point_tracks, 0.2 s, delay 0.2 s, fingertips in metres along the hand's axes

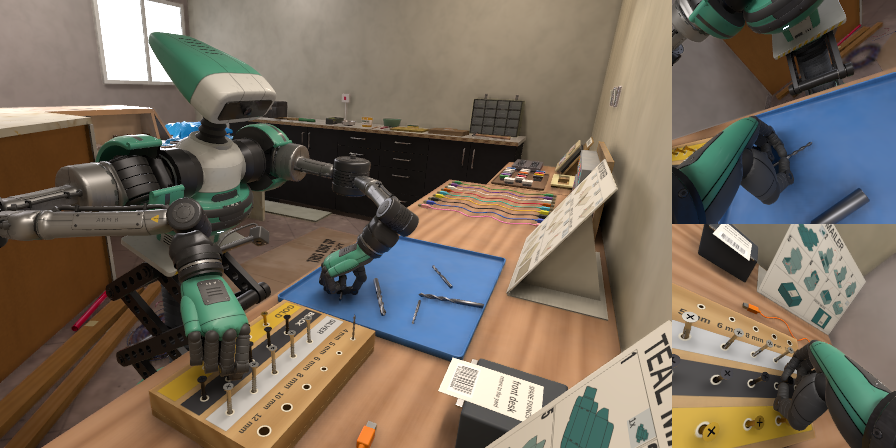R -146 206 554, -4 98 19, 58 18 -80, 0, tips 18 35 105, 19 53 108, 6 45 65, -10 42 58, -22 41 53. L 9 154 875, -2 92 39, 99 6 -9, 0, tips 18 -38 106, 19 -53 108, 7 -43 67, -10 -40 59, -21 -40 54. Base. Camera 426, 4 -95 -32
0: (226.2, 291.4, 0.531)
1: (224.2, 372.1, 0.562)
2: (229.6, 379.1, 0.546)
3 thumb: (0.018, 0.035, 0.105)
4 index: (0.019, 0.053, 0.108)
5 middle: (0.006, 0.045, 0.065)
6 ring: (-0.010, 0.042, 0.058)
7 little: (-0.022, 0.041, 0.053)
10: (341.0, 244.5, 0.827)
11: (344.0, 295.3, 0.874)
12: (334.6, 294.6, 0.876)
13 thumb: (0.018, -0.038, 0.106)
14 index: (0.019, -0.053, 0.108)
15 middle: (0.007, -0.043, 0.067)
16 ring: (-0.010, -0.040, 0.059)
17 little: (-0.021, -0.040, 0.054)
base: (0.000, 0.000, 0.000)

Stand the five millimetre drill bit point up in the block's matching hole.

0: (226.2, 284.4, 0.527)
1: (222.7, 364.2, 0.563)
2: (231.0, 374.8, 0.539)
3 thumb: (0.017, 0.026, 0.107)
4 index: (0.017, 0.064, 0.108)
5 middle: (0.006, 0.044, 0.068)
6 ring: (-0.010, 0.042, 0.059)
7 little: (-0.022, 0.040, 0.055)
10: (345.4, 232.2, 0.822)
11: (346.2, 284.1, 0.869)
12: (336.7, 283.4, 0.869)
13 thumb: (0.018, -0.041, 0.105)
14 index: (0.020, -0.049, 0.106)
15 middle: (0.007, -0.044, 0.065)
16 ring: (-0.011, -0.042, 0.057)
17 little: (-0.021, -0.041, 0.053)
